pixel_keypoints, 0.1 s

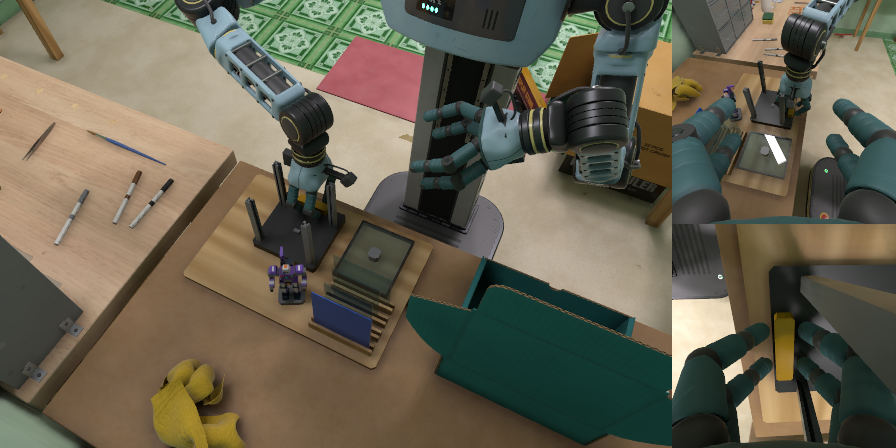R -45 -42 1017, 1 58 82, -46 73 -51, 23, tips 19 -20 130, 19 20 131, -19 20 131, -19 -19 131. L 140 -111 762, -84 7 54, 27 -81 52, 83, tips 19 50 131, 19 -50 131, -19 -50 131, -19 50 131. Base. Camera 870, -3 -54 -84

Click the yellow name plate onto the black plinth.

R473405500482453501470479498t500498501i500502500m500502500r500497500 L676366500599347501587428498t500500500i500499500m500499500r500501500 B500500500
